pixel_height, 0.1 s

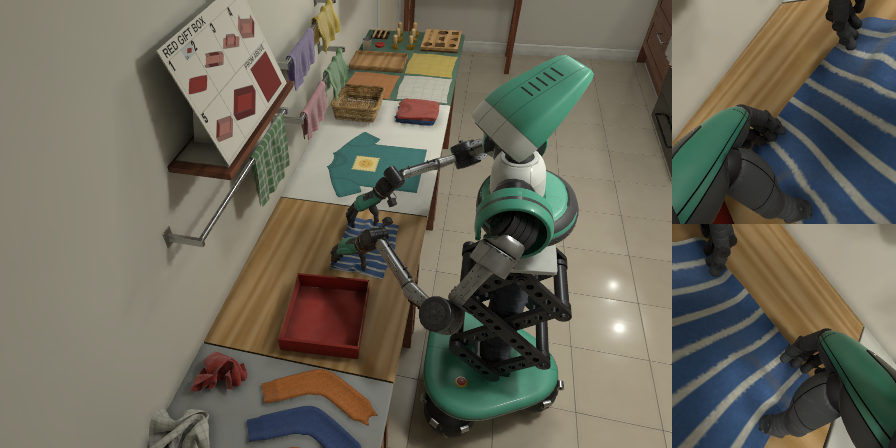R 33 1285 1375, -1 100 1, -100 -1 -5, 68, tips 15 7 126, 21 89 126, 4 91 125, -12 90 122, -27 90 109. L -18 1287 1187, -1 100 1, 80 2 -60, 83, tips 15 2 124, 21 -96 125, 4 -96 125, -13 -96 121, -27 -96 107. Base. Camera 1303, -4 68 73, 100 6 0

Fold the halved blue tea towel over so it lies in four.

R363222016500500500501t500498500i500501500m500499500r500497500l499501500 L351261014500500500498t500499500i500500500m500500500r500500500l500499499 B500500500
